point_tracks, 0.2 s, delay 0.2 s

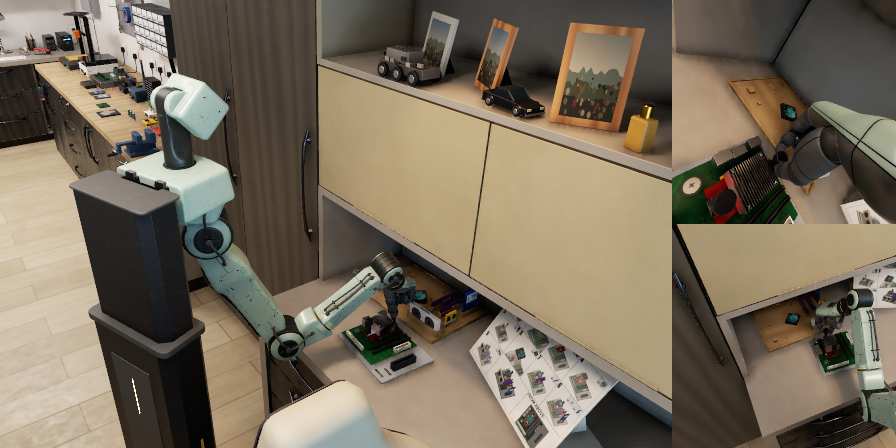R 184 268 1743, -1 88 47, 50 -41 76, 5, tips 14 39 149, 27 72 151, 8 54 85, -14 50 75. Base. Camera 1148, 1 -88 -47
0: (395.8, 276.5, 1.687)
1: (392.0, 310.6, 1.734)
2: (395.3, 306.5, 1.753)
3: (0.014, 0.039, 0.149)
4: (0.027, 0.072, 0.151)
5: (0.008, 0.054, 0.085)
6: (-0.014, 0.050, 0.075)
base: (0.000, 0.000, 0.000)

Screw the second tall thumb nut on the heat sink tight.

0: (395.7, 276.4, 1.687)
1: (391.7, 310.6, 1.734)
2: (395.2, 306.3, 1.753)
3: (0.021, 0.036, 0.148)
4: (0.021, 0.076, 0.151)
5: (0.008, 0.053, 0.084)
